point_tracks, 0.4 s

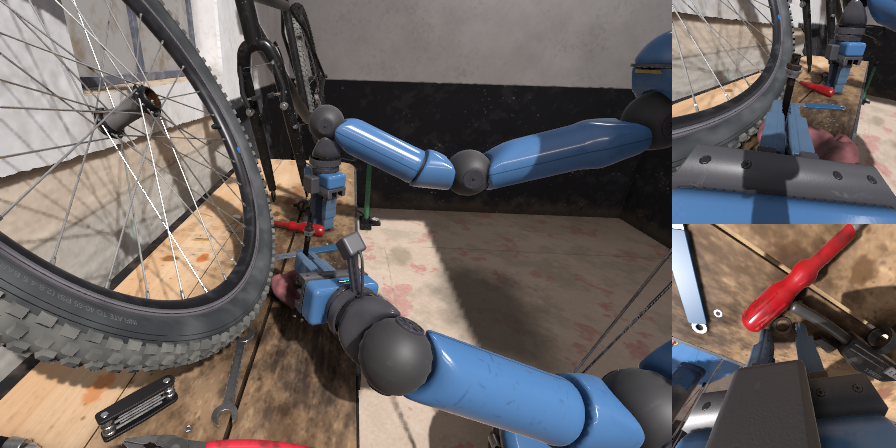R -32 -8 872, -6 91 41, -63 -35 69, 29. L -45 60 565, -47 -34 81, 87 -1 50, 7. Camera 373, 3 -91 -41
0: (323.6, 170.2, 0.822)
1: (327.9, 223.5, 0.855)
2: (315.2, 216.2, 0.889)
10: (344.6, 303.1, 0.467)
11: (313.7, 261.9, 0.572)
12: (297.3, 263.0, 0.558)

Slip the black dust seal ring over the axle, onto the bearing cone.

0: (322.5, 174.8, 0.827)
1: (328.0, 227.6, 0.859)
2: (315.3, 220.5, 0.893)
10: (344.7, 303.0, 0.467)
11: (311.6, 261.9, 0.570)
12: (299.7, 262.7, 0.560)
